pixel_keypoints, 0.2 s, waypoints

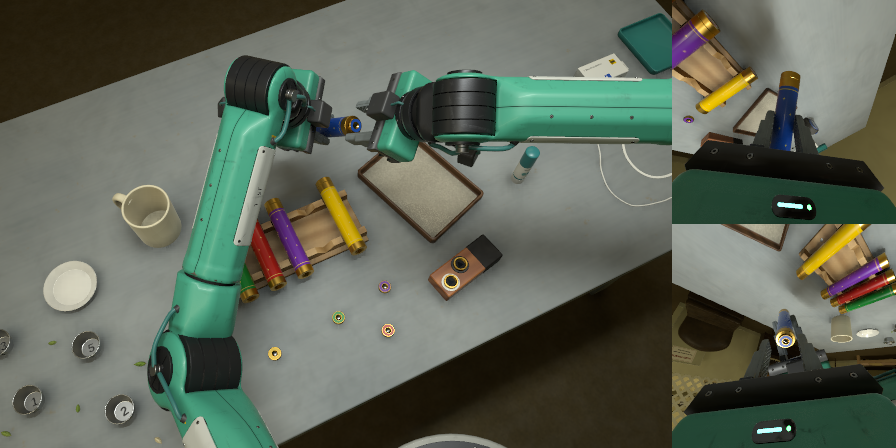R 36 -148 854, -54 -7 84, -32 94 -13, 40. L -20 -154 933, 36 9 93, 18 -98 2, 29. Camera 965, 0 -41 -91

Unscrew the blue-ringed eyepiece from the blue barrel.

R576338501531321502516376500 L454325500487346499486365500
